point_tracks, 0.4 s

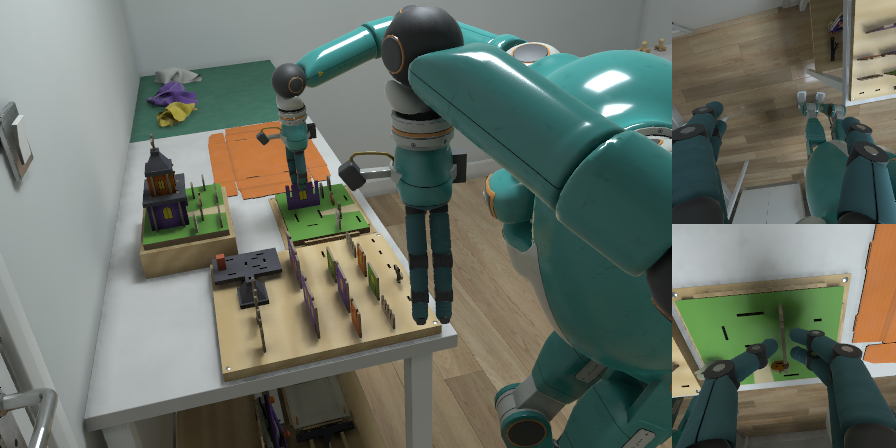R -81 -98 1368, 7 85 52, -22 -50 84, 13, tips 0 -16 145, 12 14 147, -12 14 147. L 94 47 650, 7 87 48, 1 -48 88, 126, tips 0 75 145, 12 -74 147, -12 -74 147. Base. Camera 631, -7 -88 -48
0: (293.8, 131.2, 1.305)
1: (300.6, 183.4, 1.354)
2: (298.2, 177.0, 1.382)
3: (0.000, -0.016, 0.145)
4: (0.012, 0.014, 0.147)
5: (-0.012, 0.014, 0.147)
10: (421.8, 164.2, 0.593)
11: (414.9, 232.9, 0.714)
12: (431.0, 307.2, 0.586)
13: (0.000, 0.075, 0.145)
14: (0.012, -0.074, 0.147)
15: (-0.012, -0.074, 0.147)
base: (0.000, 0.000, 0.000)

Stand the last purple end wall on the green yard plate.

0: (293.8, 119.4, 1.260)
1: (300.4, 174.0, 1.309)
2: (299.7, 167.4, 1.337)
5: (-0.012, 0.015, 0.147)
10: (421.9, 164.3, 0.593)
11: (415.0, 232.9, 0.714)
12: (431.0, 307.3, 0.586)
